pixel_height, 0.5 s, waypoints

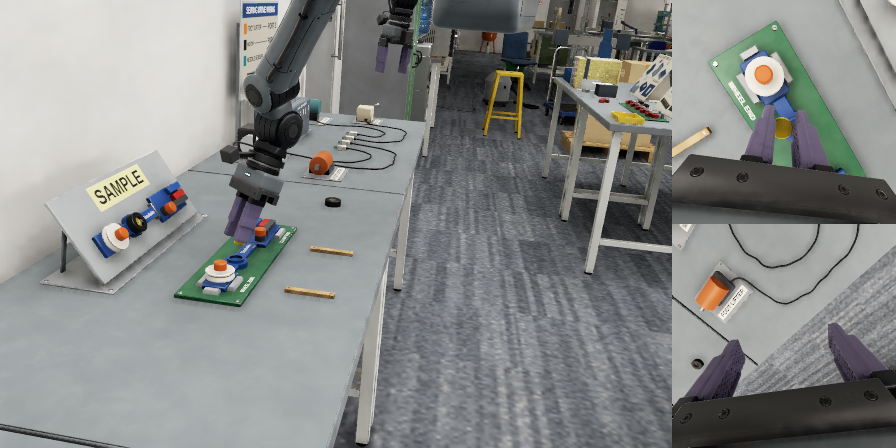R 179 202 1983, -9 100 0, 71 6 70, 94. L -155 424 1113, -31 92 -24, -61 0 79, 22. Base. Camera 508, 2 33 94, 100 -6 0

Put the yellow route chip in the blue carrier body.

L232244051499512502478 B500500500
